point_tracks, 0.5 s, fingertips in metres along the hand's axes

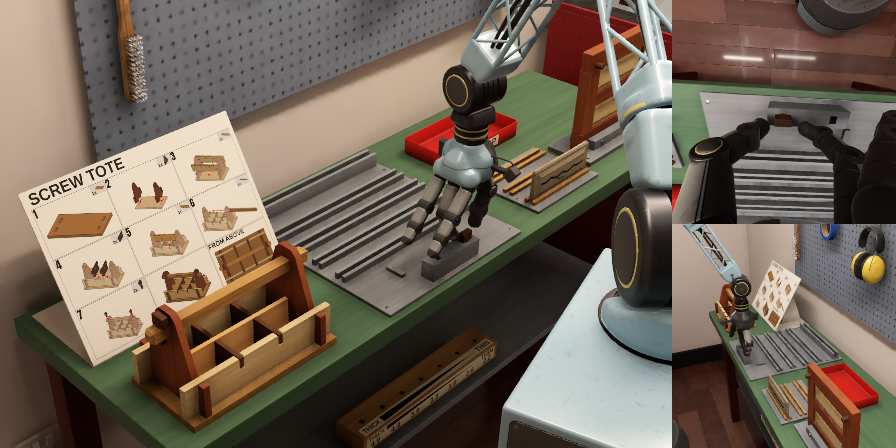R 235 -1 1837, 0 85 53, -70 38 -60, 38, tips 0 -32 176, 30 124 158, 0 29 178, -30 122 159. Camera 1043, 0 -84 -54
0: (467.5, 165.1, 1.773)
1: (472.9, 216.5, 1.855)
2: (453.1, 228.5, 1.820)
3 thumb: (0.000, -0.032, 0.176)
4 index: (0.030, 0.124, 0.158)
5 middle: (0.000, 0.029, 0.178)
6 ring: (-0.030, 0.122, 0.159)

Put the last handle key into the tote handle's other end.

0: (467.0, 170.0, 1.779)
1: (470.2, 222.2, 1.856)
2: (454.9, 231.7, 1.829)
3 thumb: (0.000, -0.025, 0.176)
4 index: (0.030, 0.125, 0.157)
5 middle: (0.000, 0.022, 0.178)
6 ring: (-0.030, 0.124, 0.157)
